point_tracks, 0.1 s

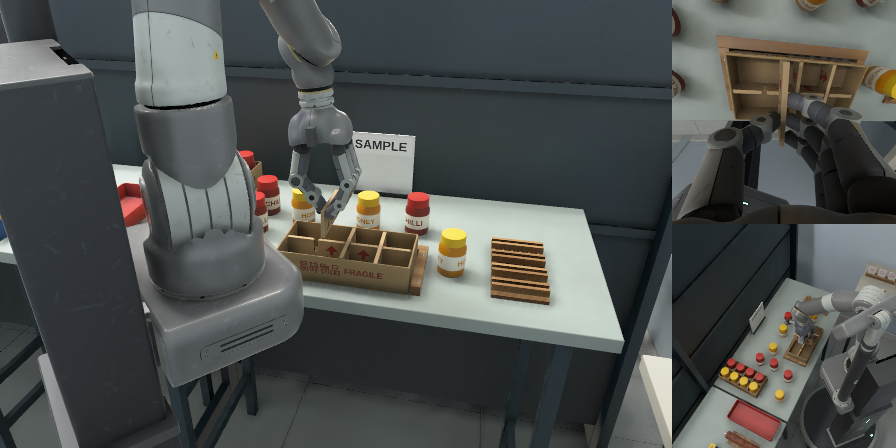R -14 -42 1013, 10 92 38, 97 -1 -24, 2, tips 0 -15 176, 30 10 178, 0 10 178, -30 10 178. Camera 591, -1 -88 -48
0: (319.9, 136.3, 0.968)
1: (321.6, 200.3, 1.016)
2: (333.2, 200.1, 1.010)
3: (0.000, -0.015, 0.176)
4: (0.030, 0.010, 0.178)
5: (0.000, 0.010, 0.178)
6: (-0.030, 0.010, 0.178)

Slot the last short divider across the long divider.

0: (308.3, 142.0, 0.974)
1: (310.4, 205.3, 1.022)
2: (320.8, 205.3, 1.017)
3: (0.000, -0.003, 0.171)
4: (0.030, 0.005, 0.176)
5: (0.000, 0.004, 0.175)
6: (-0.030, 0.005, 0.176)
